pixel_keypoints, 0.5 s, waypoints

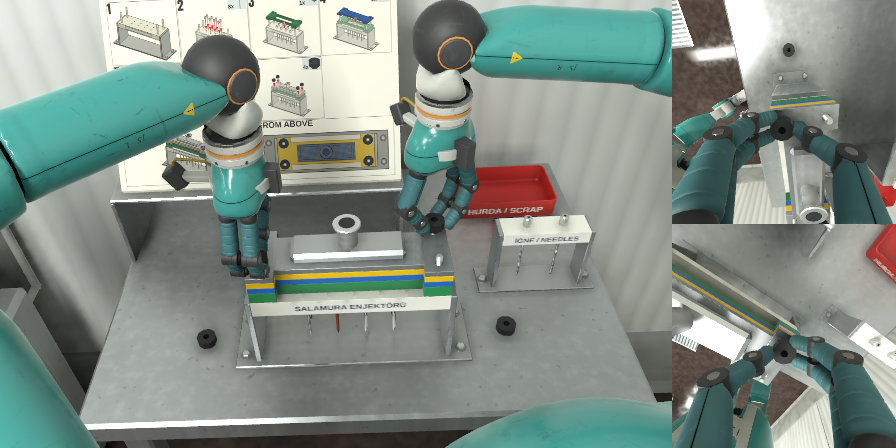R 121 -7 751, 5 75 66, 81 -42 41, 15, tips 0 -18 144, 12 14 146, -12 14 146. L -94 37 719, 5 75 66, 15 -66 73, 15, tips 0 16 145, 12 -15 146, -12 -16 146. Base. Camera 692, -5 -75 -66

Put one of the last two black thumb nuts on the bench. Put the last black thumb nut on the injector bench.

R604368497600499496595484498t500518492i500485494m500485494 L404424498414540487426550509t500480490i500515494m500514494 B500500500
